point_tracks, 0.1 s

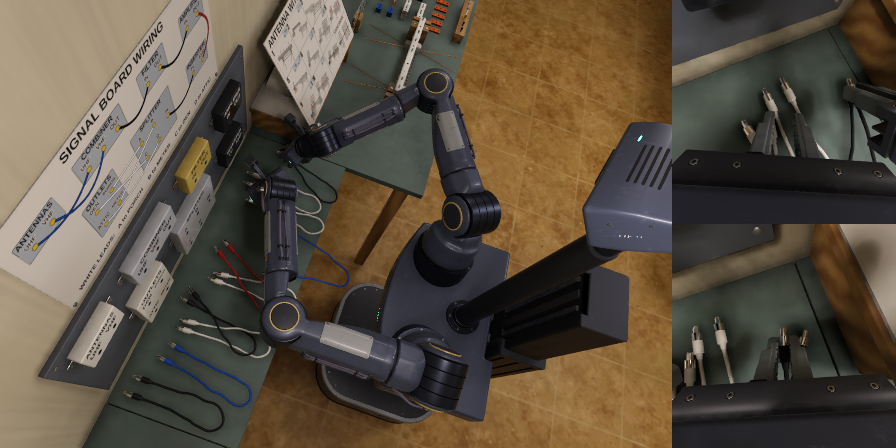R -162 -213 1326, -60 1 80, 53 -74 41, 13. L -212 -117 1253, -36 -19 92, 80 -57 19, 21. Base. Camera 1985, 15 -40 -91
0: (302.7, 145.9, 1.230)
1: (277.9, 155.7, 1.319)
2: (284.2, 148.4, 1.333)
10: (269.4, 186.5, 1.143)
11: (266.2, 177.7, 1.257)
12: (254.0, 185.7, 1.249)
base: (0.000, 0.000, 0.000)

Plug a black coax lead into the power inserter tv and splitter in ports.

0: (314.8, 148.3, 1.221)
1: (290.3, 156.7, 1.313)
2: (294.2, 152.1, 1.321)
10: (269.5, 186.5, 1.143)
11: (266.2, 177.7, 1.257)
12: (254.1, 185.7, 1.249)
